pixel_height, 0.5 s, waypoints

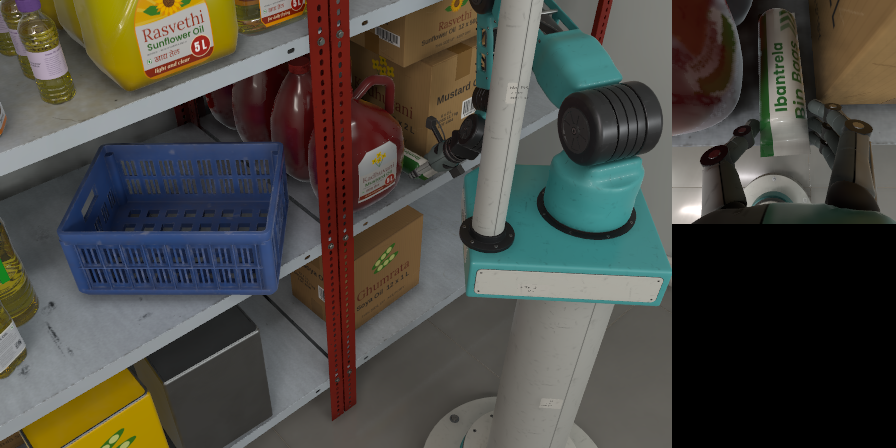R 176 964 1307, -44 74 51, 75 -1 66, 49, tips 0 -33 122, 19 31 123, 0 31 123, -19 31 123. Camera 996, -2 65 76, 100 3 0

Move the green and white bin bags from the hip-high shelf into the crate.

R423168032500499500482t500512498i500493499m500492499r500494500
